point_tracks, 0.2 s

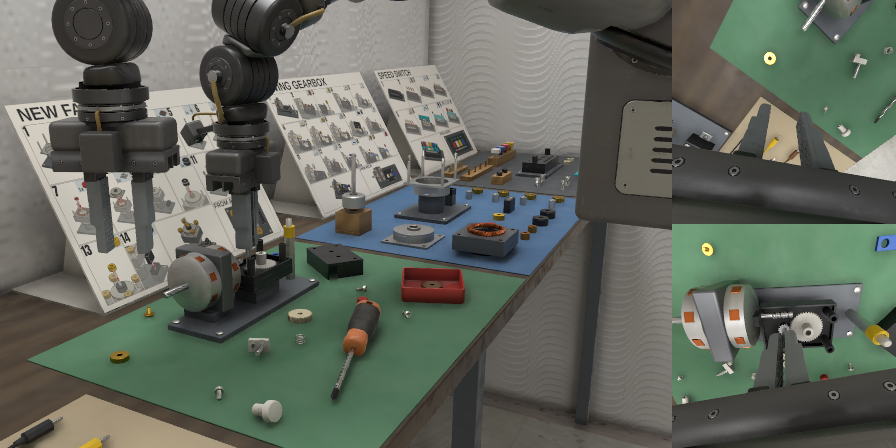R -117 18 886, 1 96 27, 33 -25 91, 5. L -213 16 684, 1 96 26, 100 1 -8, 30. Base. Camera 345, -1 -96 -26
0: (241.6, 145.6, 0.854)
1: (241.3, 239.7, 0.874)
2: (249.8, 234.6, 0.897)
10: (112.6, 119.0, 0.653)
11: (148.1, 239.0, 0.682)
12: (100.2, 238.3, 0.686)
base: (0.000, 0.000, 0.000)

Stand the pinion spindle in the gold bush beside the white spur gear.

0: (241.5, 147.4, 0.854)
1: (241.9, 240.9, 0.877)
2: (249.0, 236.6, 0.895)
10: (112.5, 119.2, 0.653)
11: (147.9, 239.2, 0.682)
12: (100.1, 238.4, 0.687)
